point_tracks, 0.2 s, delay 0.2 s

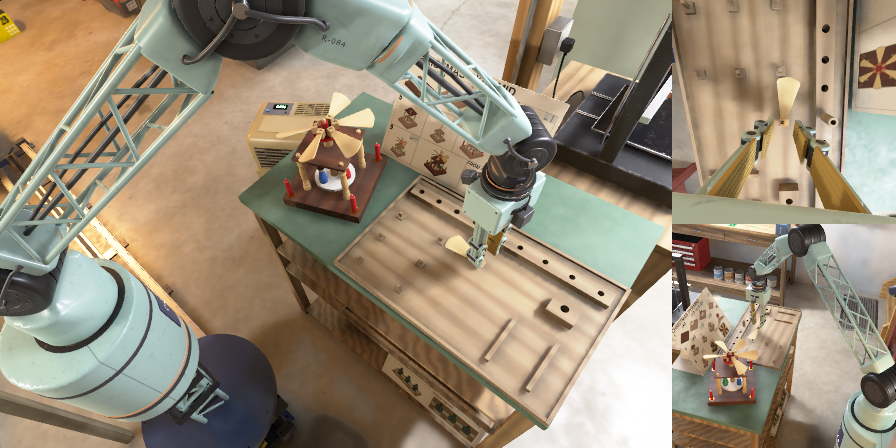R 336 62 928, 13 57 81, 80 -54 25, 39. Base. Camera 903, -13 -57 -81
0: (493.3, 219.7, 0.831)
1: (474.4, 257.6, 0.921)
2: (492.8, 243.0, 0.936)
base: (0.000, 0.000, 0.000)

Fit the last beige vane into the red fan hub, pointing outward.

0: (491.9, 221.0, 0.835)
1: (473.5, 258.7, 0.924)
2: (491.9, 244.1, 0.939)
